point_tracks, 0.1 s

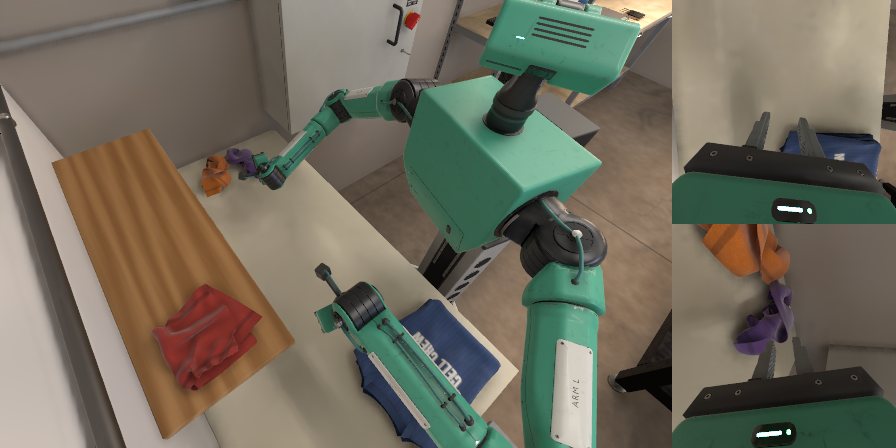R -324 -249 1277, -48 -40 78, -17 -83 -53, 25. L -5 210 750, -21 30 93, 88 -36 32, 41. Base. Camera 1776, 5 -58 -81
0: (264.0, 169.4, 1.184)
1: (256.5, 166.5, 1.289)
2: (253.1, 156.1, 1.265)
10: (345.5, 309.0, 0.638)
11: (344.2, 305.8, 0.760)
12: (321.6, 317.3, 0.740)
base: (0.000, 0.000, 0.000)

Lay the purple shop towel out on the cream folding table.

0: (263.9, 168.7, 1.185)
1: (256.2, 165.5, 1.289)
2: (253.2, 156.1, 1.268)
10: (345.5, 308.9, 0.638)
11: (344.2, 305.7, 0.760)
12: (321.7, 317.2, 0.740)
